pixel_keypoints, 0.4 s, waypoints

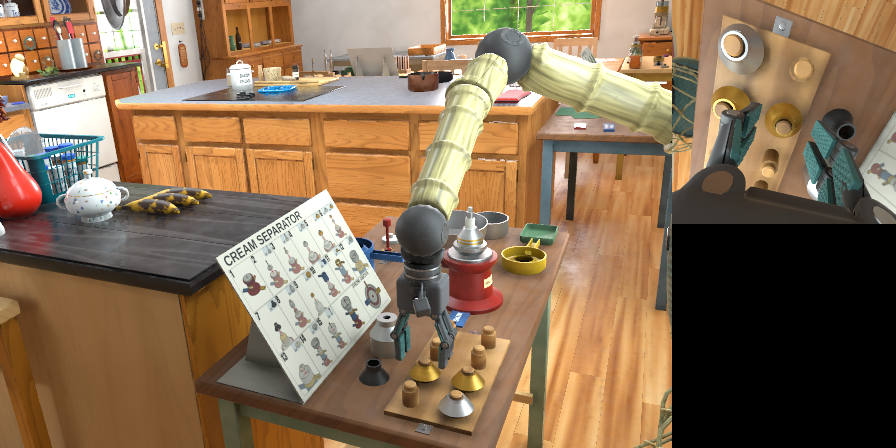R 158 227 1108, 6 94 34, -90 -9 43, 66. Base. Camera 668, -7 -94 -34

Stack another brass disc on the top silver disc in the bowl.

R586623511610717510565703510 B500500500
